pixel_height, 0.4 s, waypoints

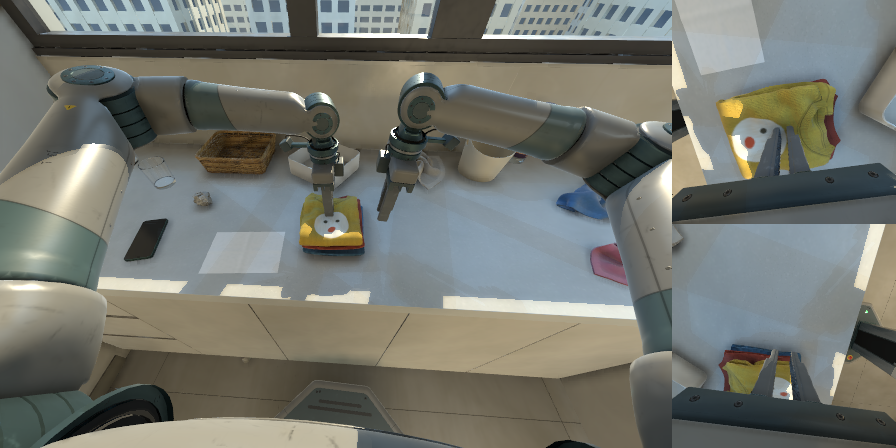R 118 396 401, -9 100 1, -9 0 -100, 22. L -20 445 460, 5 100 -1, 3 1 100, 12. Base. Head 6 47. Camera 523, 0 74 67, 100 0 0

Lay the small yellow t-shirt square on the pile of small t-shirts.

R382211128500500500500 L319195114 B500500500
